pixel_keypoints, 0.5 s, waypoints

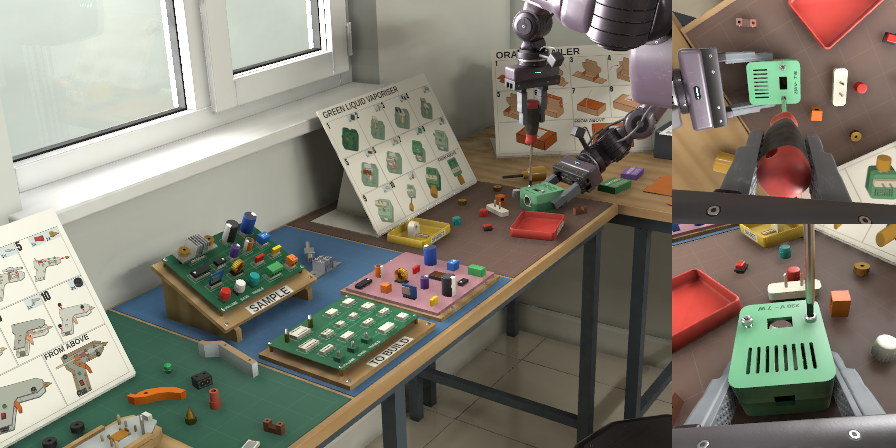R 485 -59 2099, -78 60 -18, -42 -29 86, 66. L 437 -237 2036, 7 93 36, -95 17 -26, 33. Base. Camera 1478, -6 -93 -36

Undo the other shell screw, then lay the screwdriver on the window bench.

R746413500719467502698453498 L693257499683337504703336493 B500500500
